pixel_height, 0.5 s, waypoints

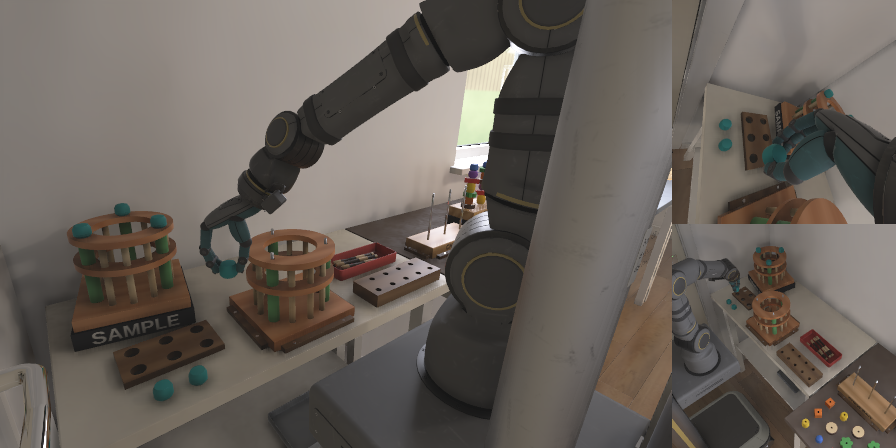R -157 255 506, 1 100 1, -99 1 13, 21, tips 13 20 105, 21 54 106, 5 53 106. Base. Camera 442, 1 34 94, 100 -3 0

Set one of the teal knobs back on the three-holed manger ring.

R243233222499383500485t500506498i499496499m500496498 B500500500
